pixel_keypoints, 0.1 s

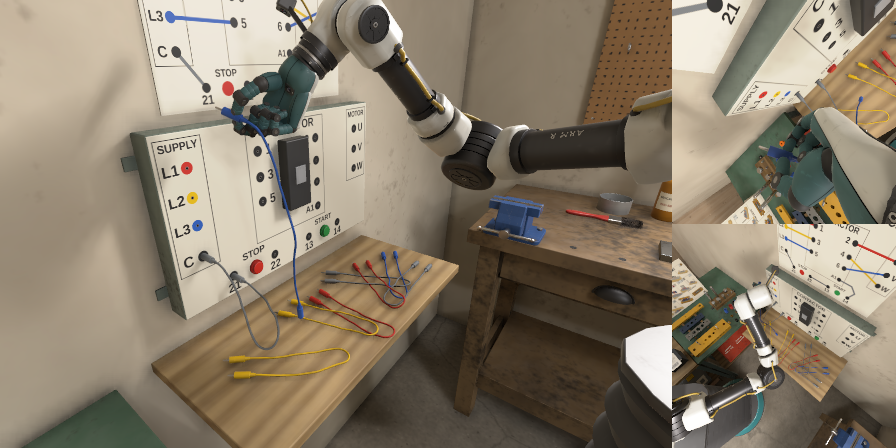R -154 -154 535, -71 52 -47, -18 52 84, 0, tips 19 38 105, 18 60 106, 6 45 63, -10 42 56, -22 41 51. Base. Camera 549, -2 -91 -41

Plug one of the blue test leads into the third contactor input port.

R446325472385355438385372436t501512492i502488493m500500500r500500500l500500500 B500500500
